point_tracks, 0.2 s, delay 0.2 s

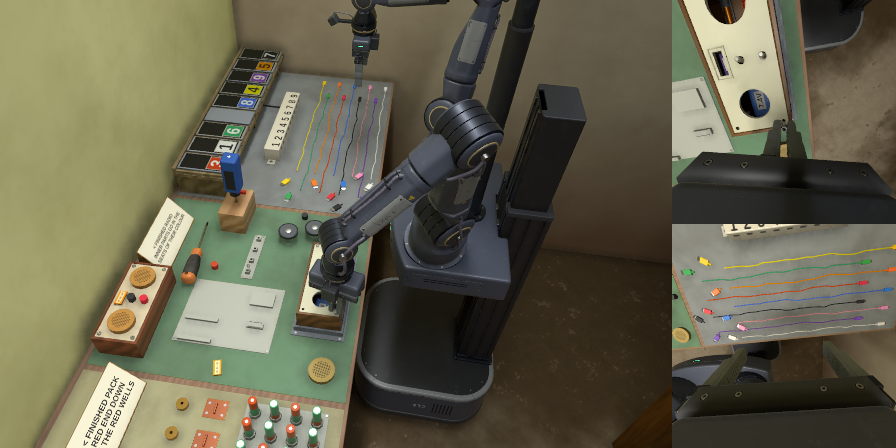R 74 -447 1531, -2 69 72, 17 -71 68, 110. L 0 185 1170, -2 69 72, 92 30 -27, 8. Base. Camera 1890, 2 -69 -72
0: (362.5, 31.1, 1.444)
1: (357.2, 82.0, 1.487)
2: (363.2, 59.2, 1.575)
10: (336.0, 272.6, 1.083)
11: (340.8, 308.0, 1.166)
12: (329.4, 303.7, 1.173)
base: (0.000, 0.000, 0.000)

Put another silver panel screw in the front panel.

0: (362.4, 31.1, 1.444)
1: (357.2, 82.0, 1.487)
2: (363.2, 59.2, 1.575)
10: (335.9, 275.5, 1.091)
11: (339.0, 309.9, 1.175)
12: (330.9, 306.8, 1.180)
